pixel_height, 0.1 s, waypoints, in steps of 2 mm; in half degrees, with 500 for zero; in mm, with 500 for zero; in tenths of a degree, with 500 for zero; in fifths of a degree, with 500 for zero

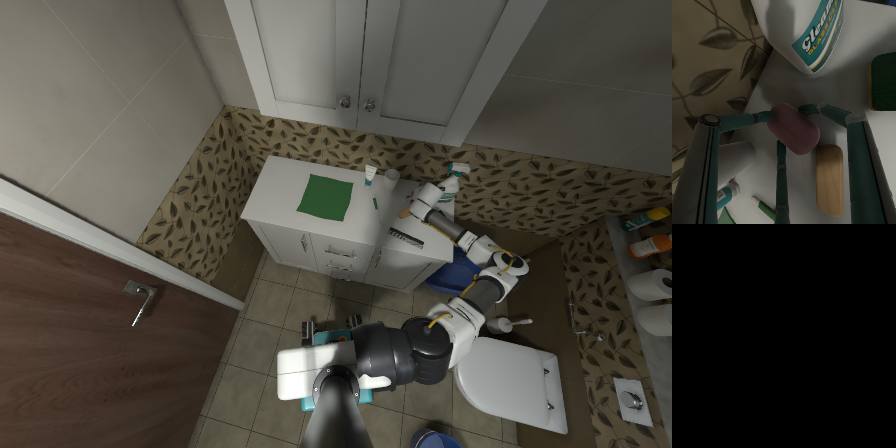R 397 1058 695, 13 84 53, -20 55 -81, 49, tips 0 -25 197, 32 13 199, -31 13 198. Base. Head -7 63. Camera 1945, 0 89 45, 100 1 0

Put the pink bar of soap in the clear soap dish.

R417192458500500500485t500501500i484496497m515496497 B500500500
